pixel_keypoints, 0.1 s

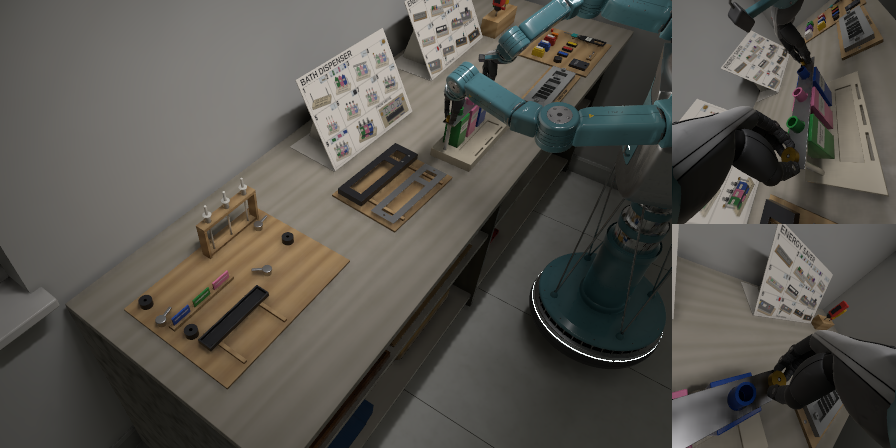R 497 -464 1833, 0 69 72, 0 -72 69, 18, tips 16 30 124, 23 64 126, 6 62 125. L 346 -321 1693, -1 69 72, 2 72 -69, 18, tips 15 -30 124, 24 -63 126, 6 -62 125. Base. Camera 1139, 1 -70 -72

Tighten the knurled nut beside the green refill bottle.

R658236500653292498647281502t500499500i500501500m500501500 L620287500617346498610333501t500500500i500498500m500499500 B500500500
